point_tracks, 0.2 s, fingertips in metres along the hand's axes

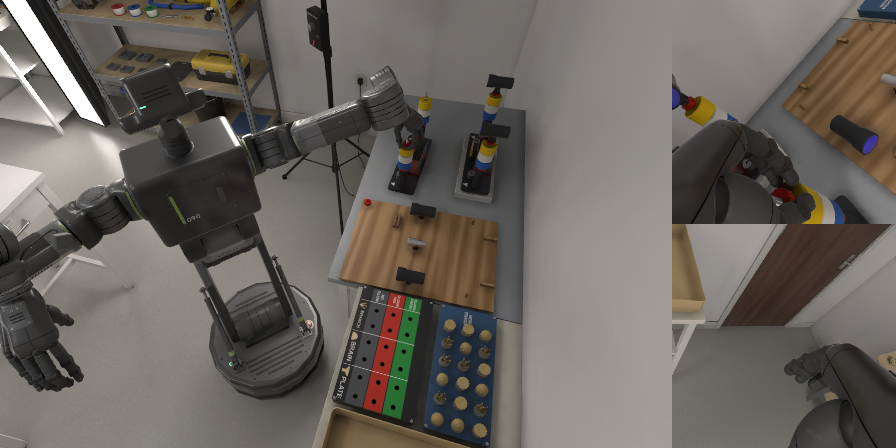R -474 223 713, 5 61 79, 46 69 -56, 96, tips 15 -12 123, 21 106 124, 4 106 125, -13 107 122, -28 104 102. L 236 -265 1330, 5 62 78, -83 -41 37, 16, tips 28 -34 122, 23 -61 125, 5 -70 125, -10 -42 56, -22 -41 51. Base. Camera 1126, -5 -61 -79
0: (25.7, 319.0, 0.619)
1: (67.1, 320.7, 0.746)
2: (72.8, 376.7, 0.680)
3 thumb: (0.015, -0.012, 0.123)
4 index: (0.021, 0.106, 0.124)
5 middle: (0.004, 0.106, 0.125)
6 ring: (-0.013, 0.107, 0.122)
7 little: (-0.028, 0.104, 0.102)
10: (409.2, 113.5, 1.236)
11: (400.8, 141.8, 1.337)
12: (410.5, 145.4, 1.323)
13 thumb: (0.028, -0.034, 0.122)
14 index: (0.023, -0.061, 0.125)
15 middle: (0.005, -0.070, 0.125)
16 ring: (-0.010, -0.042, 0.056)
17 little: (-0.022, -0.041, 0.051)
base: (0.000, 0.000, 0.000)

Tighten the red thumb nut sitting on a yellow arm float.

0: (26.1, 318.2, 0.619)
1: (67.4, 320.2, 0.746)
2: (73.0, 376.1, 0.681)
10: (409.6, 112.3, 1.237)
11: (403.4, 141.2, 1.335)
12: (408.7, 143.2, 1.328)
13 thumb: (0.021, -0.053, 0.115)
14 index: (0.022, -0.053, 0.121)
15 middle: (0.006, -0.057, 0.121)
16 ring: (-0.011, -0.042, 0.057)
17 little: (-0.021, -0.041, 0.051)
